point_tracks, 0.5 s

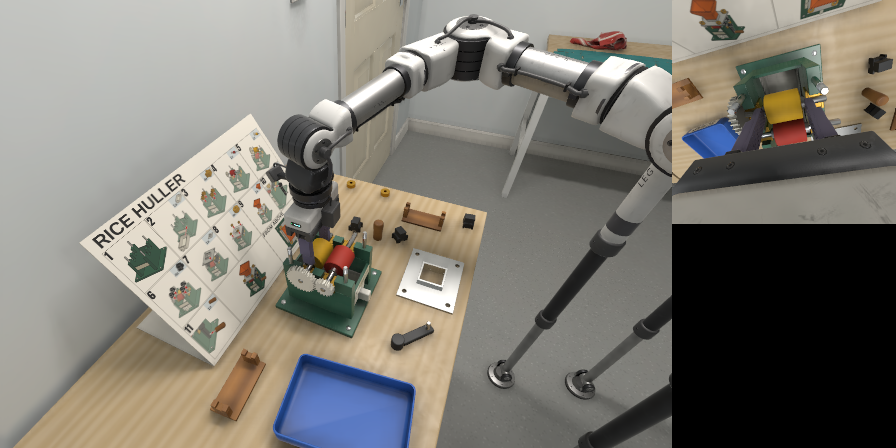R -36 42 659, 3 72 70, 42 -64 64, 56. Base. Camera 614, -2 -72 -69
0: (310.9, 196.3, 0.575)
1: (306.4, 259.0, 0.634)
2: (324.7, 231.9, 0.683)
base: (0.000, 0.000, 0.000)

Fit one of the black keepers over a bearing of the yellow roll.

0: (310.4, 179.7, 0.554)
1: (305.5, 246.1, 0.614)
2: (325.0, 219.2, 0.662)
